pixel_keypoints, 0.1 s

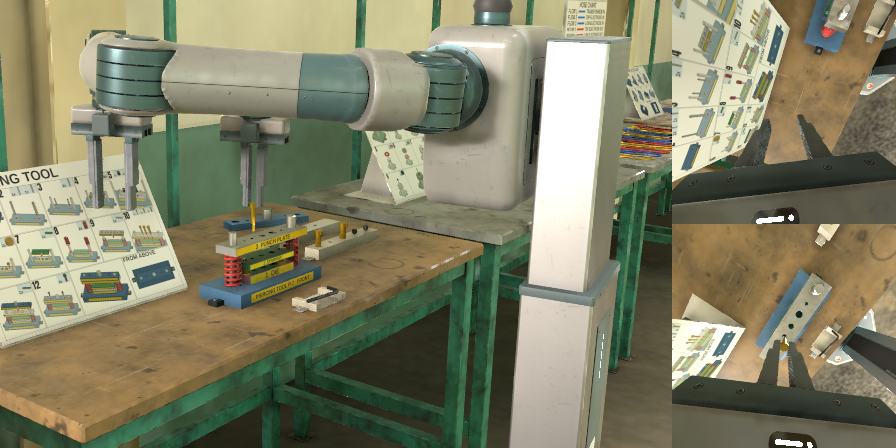R -164 -47 1751, -4 97 24, 98 9 -17, 14. L -387 -39 1538, -3 97 24, 98 7 -17, 49. Base. Camera 579, 3 -97 -24

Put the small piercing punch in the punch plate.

R418387502412475502421476503 L277364500298468500261464500 B500500500
